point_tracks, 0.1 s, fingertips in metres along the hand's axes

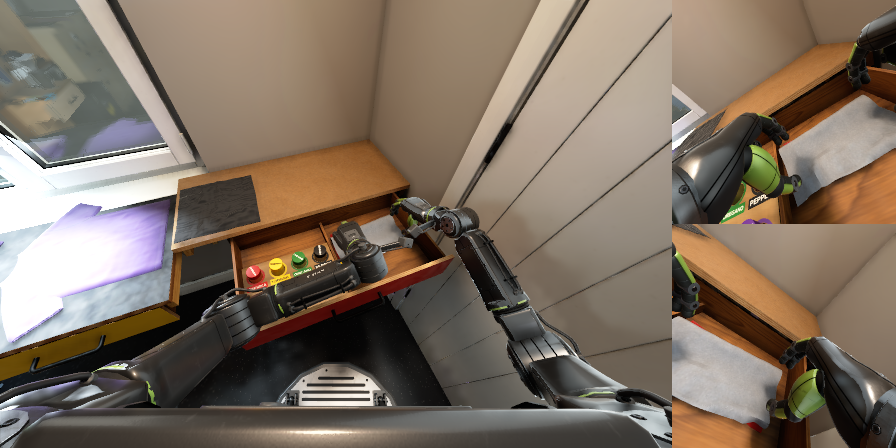R 209 -8 735, -16 42 89, -34 -87 35, 56, tips 15 11 124, 24 82 125, 6 83 125, -10 40 66, -22 39 60. L 52 58 681, 3 37 93, 34 87 -36, 56, tips 15 -11 124, 24 -82 125, 7 -82 125, -10 -40 66, -22 -39 59. Base. Head 0 50. Camera 653, 0 -64 -77
0: (416.3, 202.1, 0.628)
1: (404.0, 230.9, 0.721)
2: (393.6, 210.8, 0.748)
3 thumb: (0.015, 0.011, 0.124)
4 index: (0.024, 0.082, 0.125)
5 middle: (0.006, 0.083, 0.125)
6 ring: (-0.010, 0.040, 0.066)
7 little: (-0.022, 0.039, 0.060)
10: (353.9, 228.1, 0.570)
11: (356.7, 253.3, 0.668)
12: (347.5, 231.0, 0.695)
13 thumb: (0.015, -0.011, 0.124)
14 index: (0.024, -0.082, 0.125)
15 middle: (0.007, -0.082, 0.125)
16 ring: (-0.010, -0.040, 0.066)
17 little: (-0.022, -0.039, 0.059)
base: (0.000, 0.000, 0.000)
head: (0.001, 0.873)

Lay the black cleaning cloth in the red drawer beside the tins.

0: (416.8, 200.2, 0.623)
1: (404.3, 229.6, 0.716)
2: (393.8, 209.2, 0.743)
5 middle: (0.007, 0.083, 0.125)
7 little: (-0.021, 0.039, 0.060)
10: (354.1, 226.9, 0.565)
11: (356.8, 252.6, 0.663)
12: (347.5, 230.1, 0.690)
13 thumb: (0.015, -0.011, 0.125)
17 little: (-0.021, -0.039, 0.059)
head: (0.004, 0.872)
